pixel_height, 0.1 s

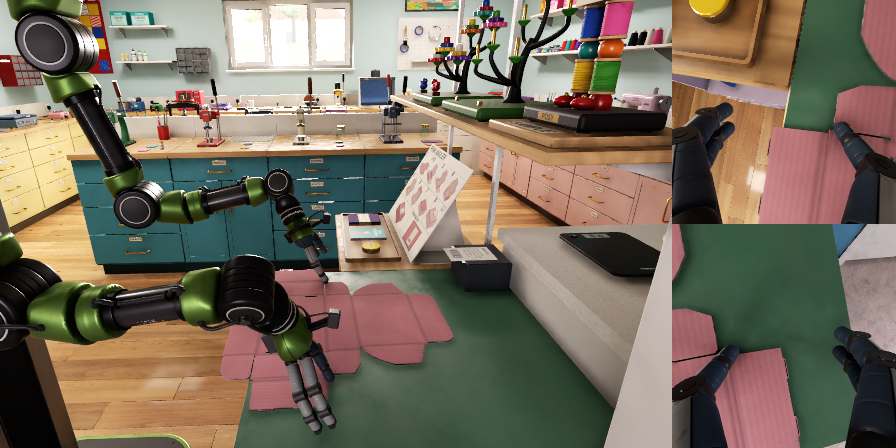R -24 487 519, 43 89 -17, -5 -16 -99, 105, tips 0 -60 146, 12 62 147, -12 62 147. L -46 486 990, 42 89 19, 13 15 -98, 111, tips 0 65 145, 12 -63 147, -12 -63 147. Base. Camera 514, -1 35 94, 100 1 0

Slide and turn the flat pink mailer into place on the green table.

R309395024499500501501t500499500i500499501m500499501 L309264023502501502499t500499501i500499500m500499500 B500500500
